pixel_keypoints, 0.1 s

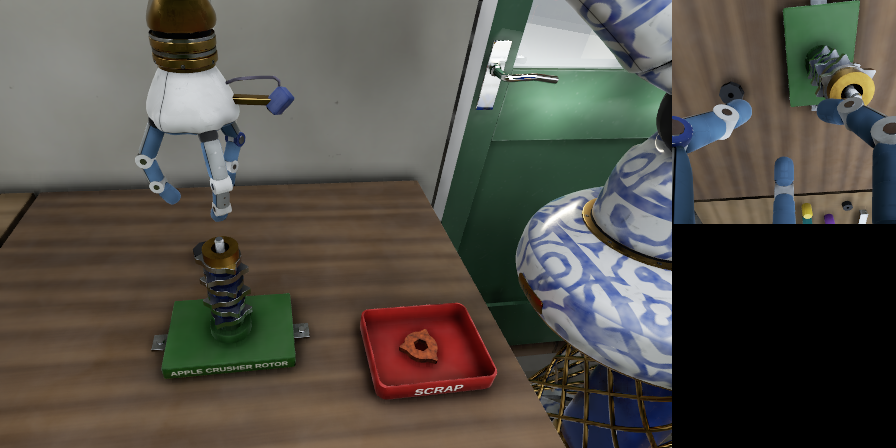R -153 -37 504, -6 80 60, -45 52 -73, 60, tips 0 -38 147, 33 19 147, -33 19 147. Base. Camera 478, 6 -79 -61

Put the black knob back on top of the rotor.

R354319560385433555349485548t500500500i500500500m500500500 B500500500
